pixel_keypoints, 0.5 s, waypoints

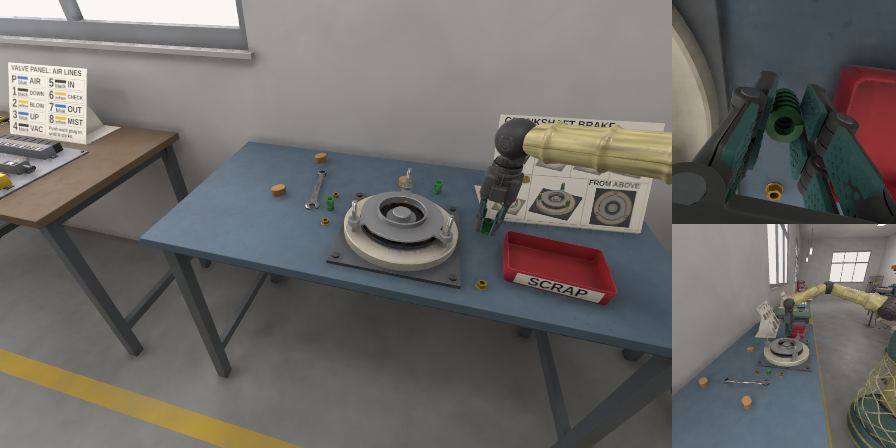R 395 -2 857, 1 79 61, 86 30 -41, 21. Base. Camera 608, 0 -78 -62

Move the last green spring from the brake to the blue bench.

R657462534641515527648519537 B500500500
